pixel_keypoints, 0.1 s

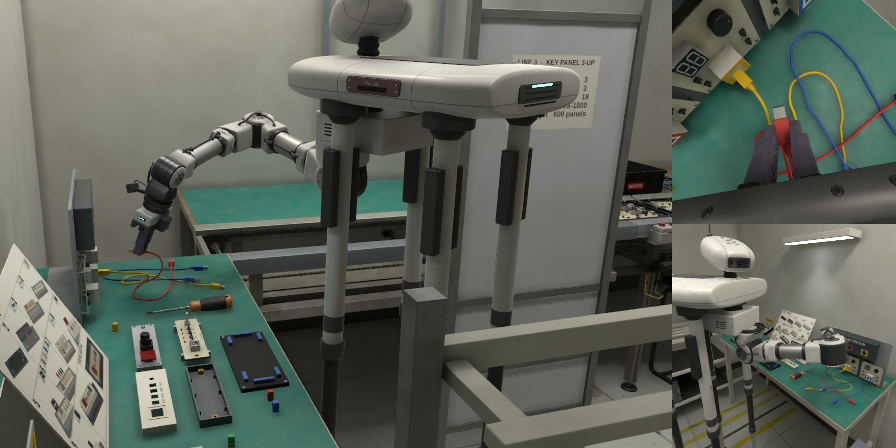R -498 63 1728, -40 85 35, 24 -27 93, 14. Base. Camera 677, 3 -96 -28

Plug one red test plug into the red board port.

R317490485299555480300551473 B500500500
